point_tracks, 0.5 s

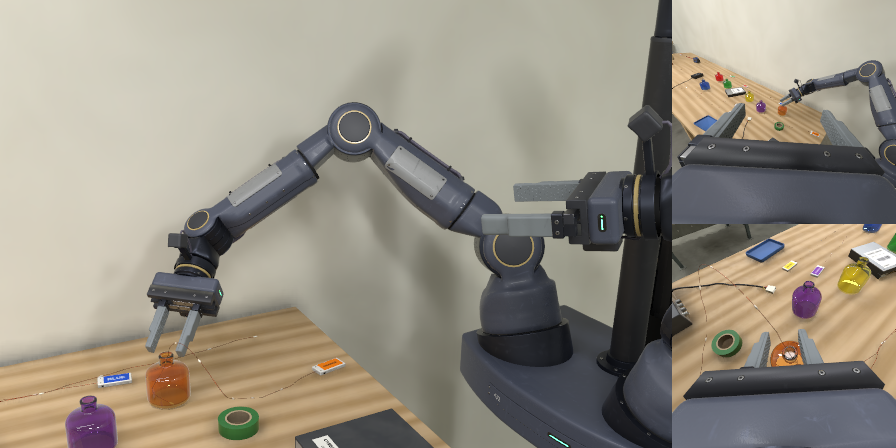R -267 192 1177, -20 79 -59, -98 -10 19, 40. L 192 -18 820, -87 0 50, 48 -31 82, 110. Base. Camera 654, 0 -95 -31
0: (189.6, 281.2, 1.247)
1: (183.8, 346.9, 1.171)
2: (148.4, 341.9, 1.183)
10: (624.9, 204.8, 0.760)
11: (525.0, 190.3, 0.874)
12: (491.6, 224.8, 0.767)
base: (0.000, 0.000, 0.000)

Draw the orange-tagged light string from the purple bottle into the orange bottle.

0: (208.7, 241.3, 1.255)
1: (210.3, 311.7, 1.206)
2: (175.5, 307.6, 1.217)
10: (625.5, 204.8, 0.760)
11: (525.5, 190.2, 0.874)
12: (492.1, 224.6, 0.767)
